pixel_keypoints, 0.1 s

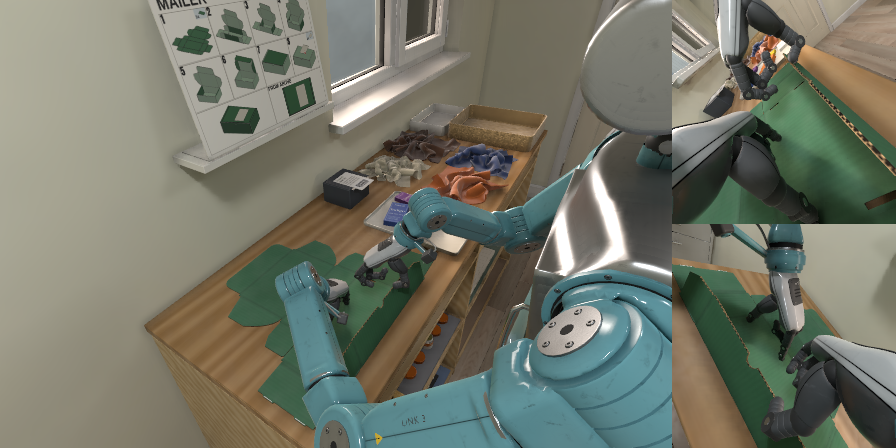R 109 146 861, 15 85 51, -96 0 28, 25, tips 17 19 106, 16 76 107, 6 43 74. L 1 215 864, 4 81 58, -43 54 -73, 69, tips 14 10 123, 15 -104 124, 6 -44 74. Base. Camera 686, -6 -81 -58

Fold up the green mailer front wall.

R556524480569588491545587488t499500499i499500501m499500500 L497591506493665513507630499t500485503i501514503m500500499 B500500500
